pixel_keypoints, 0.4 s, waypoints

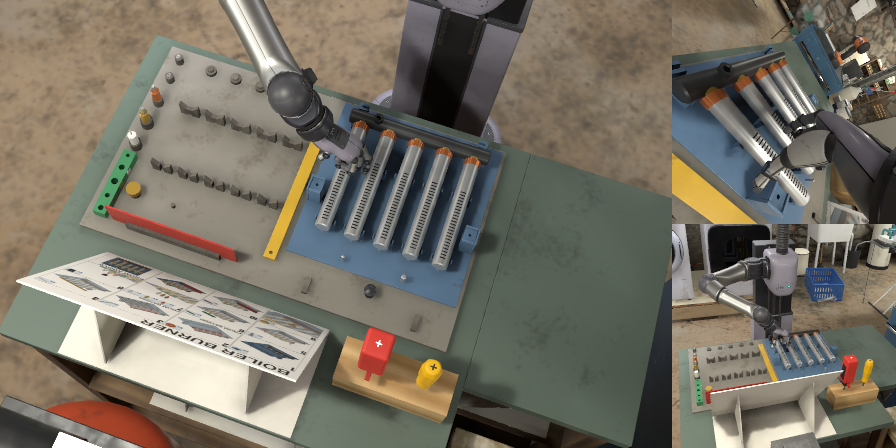R 14 -107 1422, -5 45 89, 94 31 -11, 48, tips 12 -4 103, 13 78 103, 5 36 63, -8 34 55. Base. Camera 1344, 3 -39 -92

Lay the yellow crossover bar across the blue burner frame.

R476403477458457474486472475t500508493i501483488m500500500r500500500
